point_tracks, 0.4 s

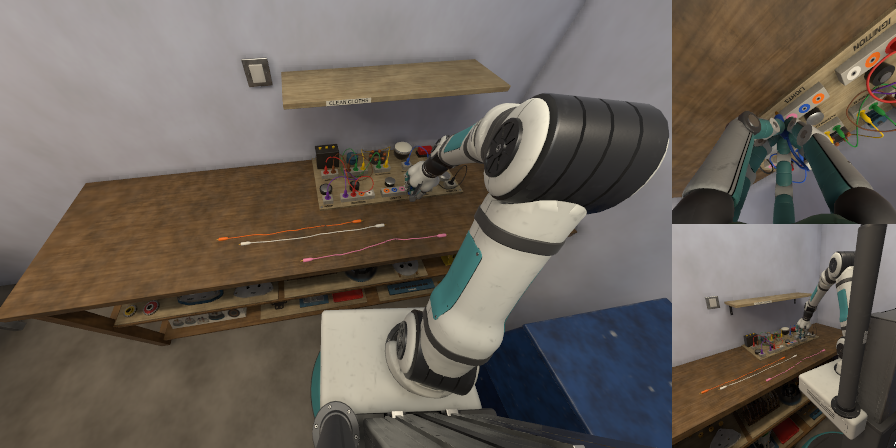R 284 -135 841, -7 22 97, -8 -97 22, 6, tips 0 -12 144, 11 -2 151, 6 9 145, -6 8 147, -10 -3 149. Base. Camera 723, 0 -58 -81
0: (425.1, 172.9, 0.724)
1: (411.0, 190.3, 0.838)
2: (410.0, 183.7, 0.844)
3: (0.000, -0.012, 0.144)
4: (0.011, -0.002, 0.151)
5: (0.006, 0.009, 0.145)
6: (-0.006, 0.008, 0.147)
7: (-0.010, -0.003, 0.149)
base: (0.000, 0.000, 0.000)

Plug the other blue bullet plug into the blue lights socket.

0: (413.1, 170.3, 0.769)
1: (399.4, 182.7, 0.887)
2: (398.4, 177.9, 0.889)
3: (0.000, -0.004, 0.139)
4: (-0.015, 0.005, 0.135)
5: (-0.003, -0.003, 0.136)
6: (0.005, -0.007, 0.135)
7: (0.013, 0.004, 0.135)
